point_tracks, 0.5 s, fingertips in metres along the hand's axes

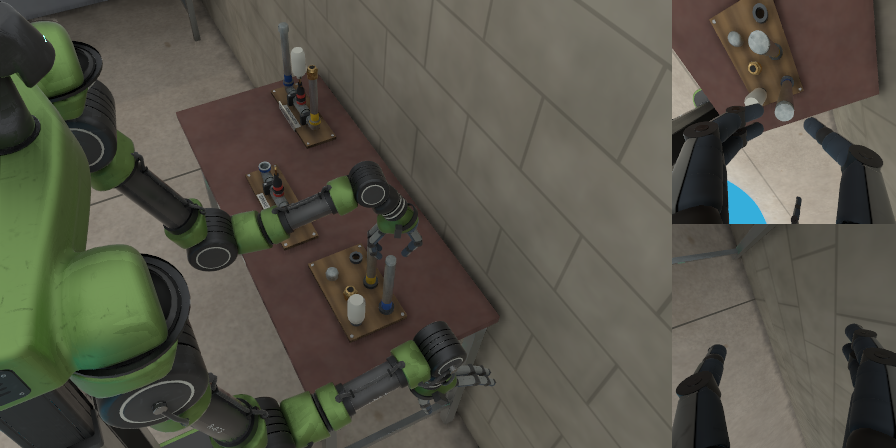R 251 351 1234, 55 41 72, 79 -54 -29, 126, tips 0 -75 146, 12 74 147, -12 74 147. L 131 63 1392, -3 63 77, 100 5 0, 44, tips 0 31 145, 12 -30 147, -12 -30 147. Base. Camera 2129, -1 -63 -78
0: (430.6, 379.5, 1.147)
1: (426.6, 408.2, 1.255)
2: (486.3, 375.7, 1.213)
3 thumb: (0.000, -0.075, 0.146)
4 index: (0.012, 0.074, 0.147)
5 middle: (-0.012, 0.074, 0.147)
10: (396.9, 217.1, 1.299)
11: (404.9, 250.6, 1.392)
12: (377.6, 249.3, 1.392)
13 thumb: (0.000, 0.031, 0.145)
14 index: (0.012, -0.030, 0.147)
15 middle: (-0.012, -0.030, 0.147)
base: (0.000, 0.000, 0.000)

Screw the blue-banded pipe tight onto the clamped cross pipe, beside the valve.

0: (430.6, 379.4, 1.147)
1: (426.6, 408.2, 1.255)
2: (486.3, 375.7, 1.213)
10: (395.6, 229.9, 1.333)
11: (403.5, 261.8, 1.426)
12: (376.9, 260.5, 1.426)
15 middle: (-0.012, -0.031, 0.147)
